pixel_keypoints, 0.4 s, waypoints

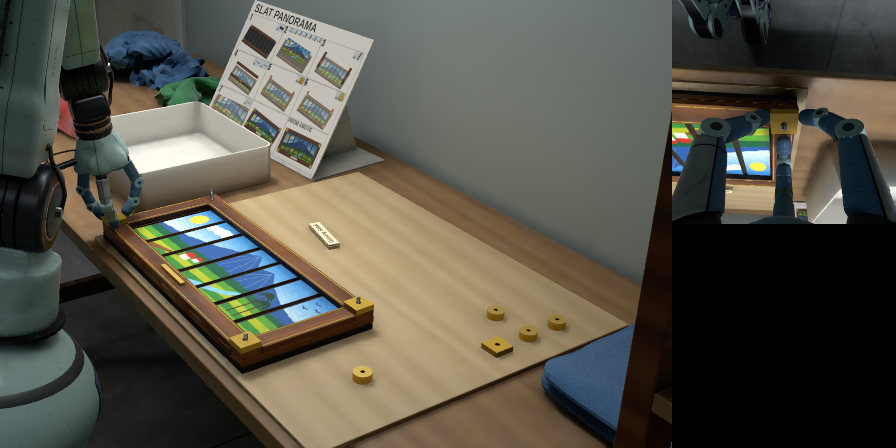R -376 -18 1659, 11 87 49, -13 -47 87, 34, tips 0 -27 147, 23 14 147, -18 10 144. Base. Camera 1561, 2 -90 -43

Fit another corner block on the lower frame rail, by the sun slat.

R264387500278497496281469504t500493500i504502500m492505502 B500500500
